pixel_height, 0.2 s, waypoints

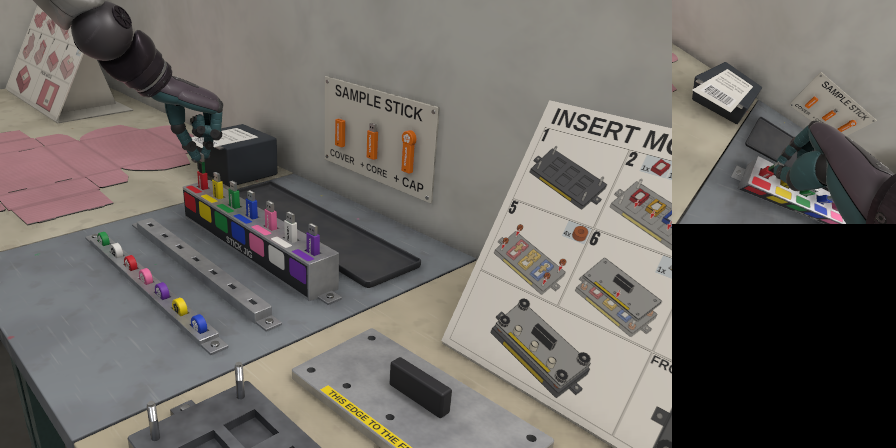R -210 333 979, 6 100 6, 83 -8 56, 0, tips 15 40 125, 16 55 125, 6 45 65, -10 42 58, -22 41 52. Base. Camera 447, 0 42 91, 100 -1 0

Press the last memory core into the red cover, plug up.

R199156106500503500500t503520492i504481492m500500500r500500500l500500500 B500500500
